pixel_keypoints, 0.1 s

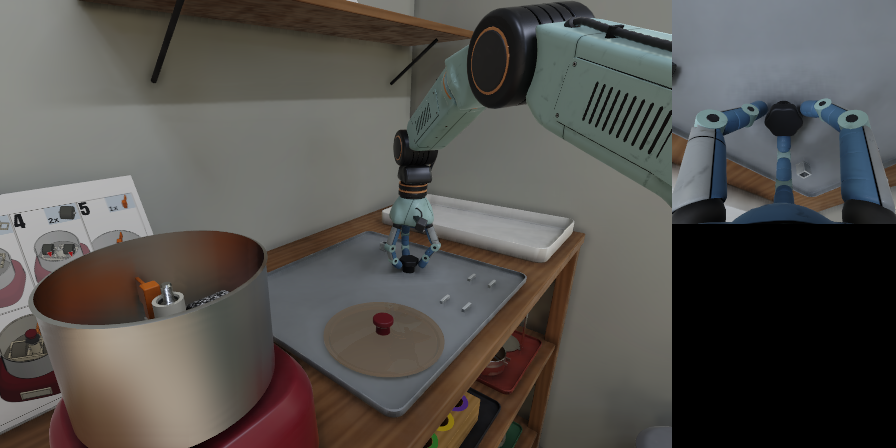R 165 80 838, 1 94 33, -87 -15 46, 43, tips 0 -30 146, 26 15 146, -25 14 146. Base. Camera 385, -2 -95 -33

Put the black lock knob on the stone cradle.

R574476500583554502560548498t500505500i497498500m505498500 B500500500
